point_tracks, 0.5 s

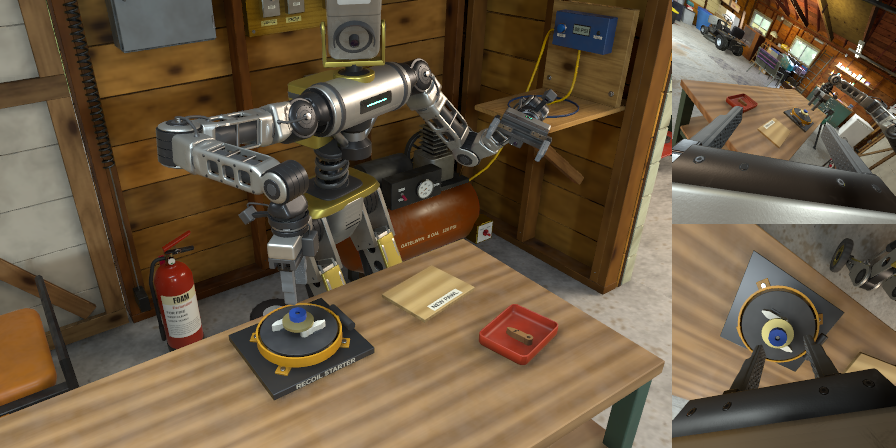R -72 114 1065, 5 88 48, 23 -48 85, 54. L 407 -182 1345, -45 51 -74, -87 -45 21, 110. Base. Camera 745, -4 -87 -49
0: (289.0, 228.3, 1.007)
1: (288.8, 298.4, 1.033)
2: (300.8, 275.1, 1.096)
10: (524.7, 123.0, 1.433)
11: (487.3, 131.2, 1.359)
12: (540.3, 155.4, 1.331)
base: (0.000, 0.000, 0.000)

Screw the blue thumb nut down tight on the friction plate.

0: (282.5, 189.3, 1.027)
1: (286.7, 261.6, 1.044)
2: (301.2, 236.2, 1.120)
10: (524.7, 123.1, 1.434)
11: (487.3, 131.2, 1.359)
12: (540.3, 155.4, 1.331)
